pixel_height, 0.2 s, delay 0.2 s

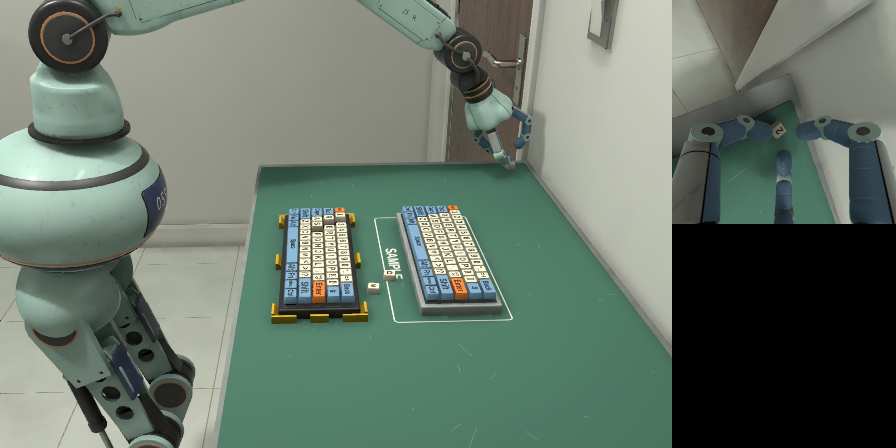R 346 503 1362, 50 86 13, 62 -25 -75, 30, tips 0 -22 133, 20 12 133, -20 12 132. Base. Camera 540, 0 43 90, 100 0 0

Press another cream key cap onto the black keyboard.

R515163015500501500493t500502499i495497498m504497498 B500500500
